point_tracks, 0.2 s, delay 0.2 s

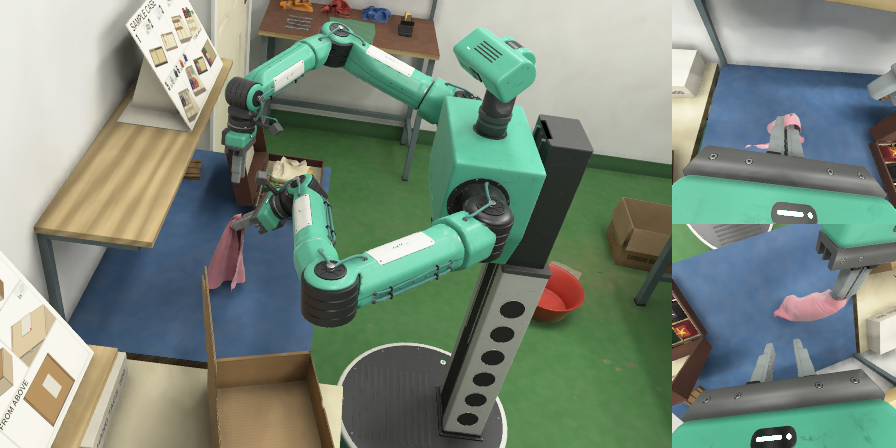R -245 -123 1629, -14 88 44, -16 42 -89, 28. L -234 0 1565, -82 32 47, 22 -58 79, 2. Base. Camera 2007, 13 -78 -61
0: (240.8, 128.6, 1.575)
1: (240.1, 170.7, 1.650)
2: (234.4, 177.4, 1.607)
10: (276.7, 206.2, 1.509)
11: (239.4, 220.3, 1.573)
12: (236.3, 225.5, 1.556)
base: (0.000, 0.000, 0.000)

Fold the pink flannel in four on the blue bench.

0: (246.9, 124.1, 1.595)
1: (246.6, 167.4, 1.664)
2: (239.5, 172.7, 1.621)
10: (275.0, 198.3, 1.498)
11: (239.5, 216.2, 1.565)
12: (236.6, 221.8, 1.547)
